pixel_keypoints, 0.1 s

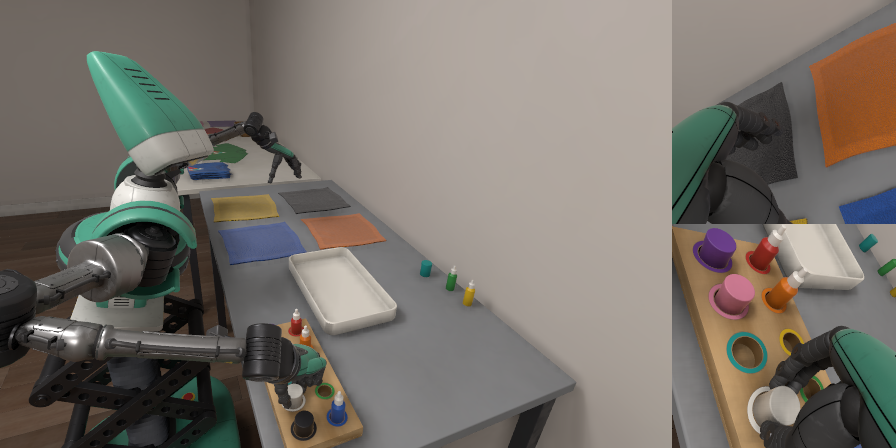R -79 312 690, -4 91 42, 42 -37 83, 25, tips 15 26 124, 23 65 125, 7 66 126, -10 43 56, -22 42 51. L -184 -168 1350, -4 91 42, -80 22 -55, 96, tips 15 12 123, 21 -106 124, 4 -106 125, -13 -107 122, -28 -104 102. Base. Camera 1446, 5 -90 -43

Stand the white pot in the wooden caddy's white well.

R456675500452758509461741491t500507498i500497499m500495498r499500500l501499501 L448380500 B500500500
